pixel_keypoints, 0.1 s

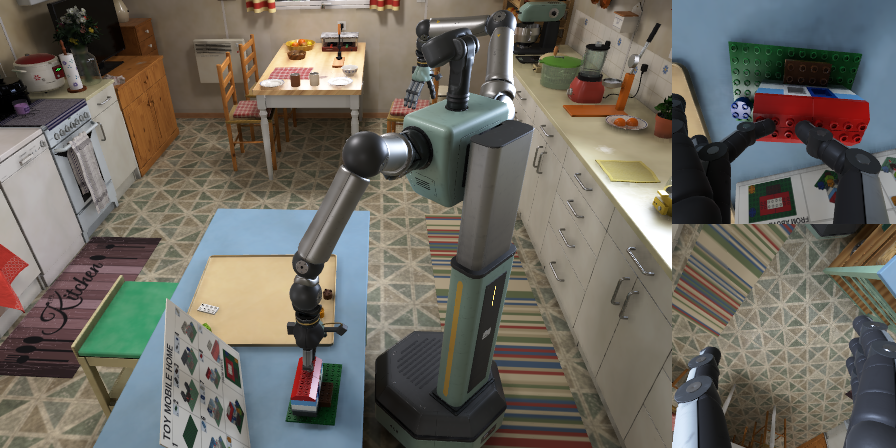R 365 -528 2048, 3 83 56, -76 38 -53, 126, tips 0 -75 145, 23 74 147, 0 74 147, -23 74 147. L -65 360 1265, 3 84 54, -11 54 -83, 18, tips 0 20 142, 23 -94 136, 0 -16 144, -23 -87 141. Base. Camera 1112, -3 -83 -56

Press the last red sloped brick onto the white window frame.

R586272500 L471651496472709495476688500t500502502i500507504m500497501r500496497 B500500500
